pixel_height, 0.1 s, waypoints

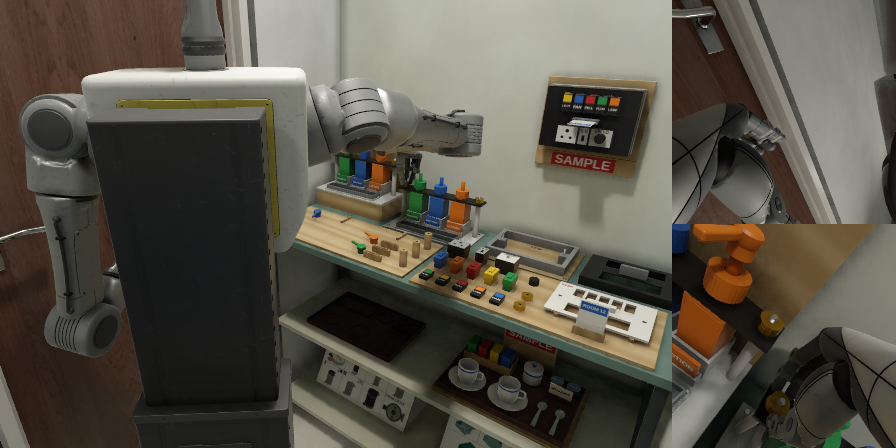R 236 469 1486, 0 100 0, 58 0 82, 23, tips 15 31 133, 26 70 135, 7 71 134, -11 45 61. L -529 171 877, -32 -90 -30, 94 -35 6, 104, tips 9 10 133, 25 -112 135, 6 -113 135, -11 -113 131. Base. Camera 612, 0 39 92, 100 0 0

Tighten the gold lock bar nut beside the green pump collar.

R405180143500438500503t500499501i499501501m500500501r500498510 L061128441 B500500501
